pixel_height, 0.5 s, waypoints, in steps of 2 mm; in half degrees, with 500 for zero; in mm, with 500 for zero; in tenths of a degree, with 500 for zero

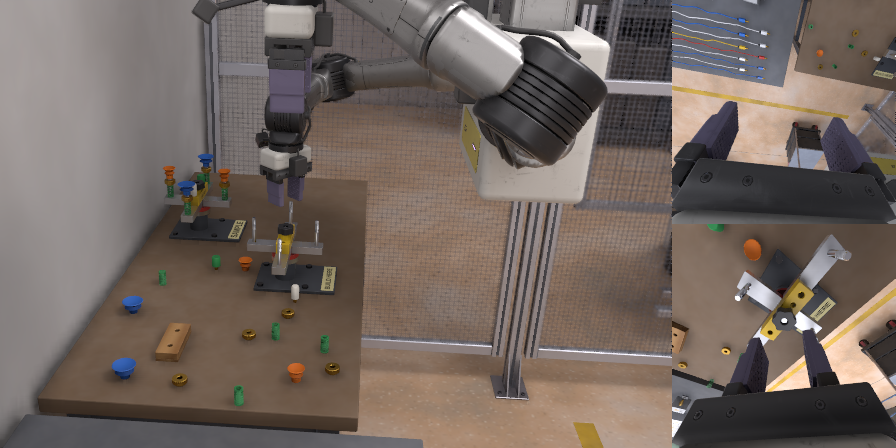R -85 548 1392, 0 100 0, 72 0 70, 41. L -46 205 864, 0 100 0, 4 0 100, 94. Base. Camera 1592, 1 40 92, 100 -4 0

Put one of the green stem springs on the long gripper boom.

R285195522500498500500 L290091693 B500522504
